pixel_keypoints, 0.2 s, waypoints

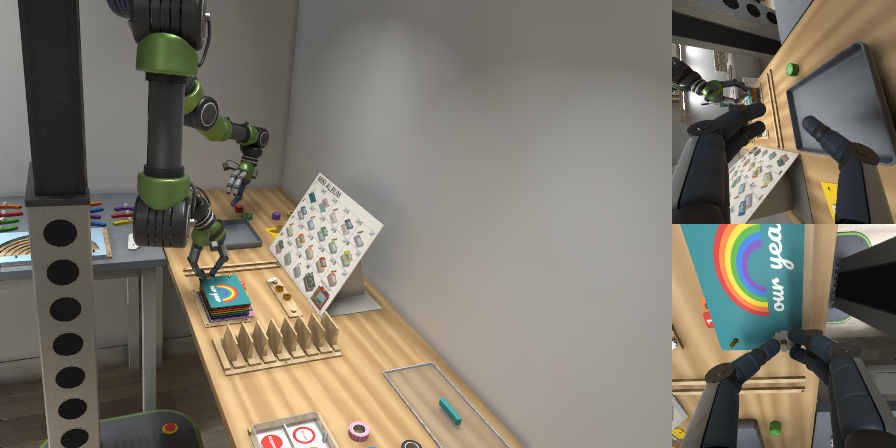R -347 131 1531, -11 91 39, -89 9 -46, 8, tips 0 -13 145, 12 13 147, -12 13 146. L -346 -92 1905, -26 77 -59, -7 59 80, 40, tips 0 29 146, 12 -28 147, -12 -28 147. Base. Camera 1629, 12 -91 -39

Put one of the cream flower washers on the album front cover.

R373512501380570503364574499t500491501i500507500m500508501 L410420500398467502397448498t500499500i500501500m500501500 B500500500
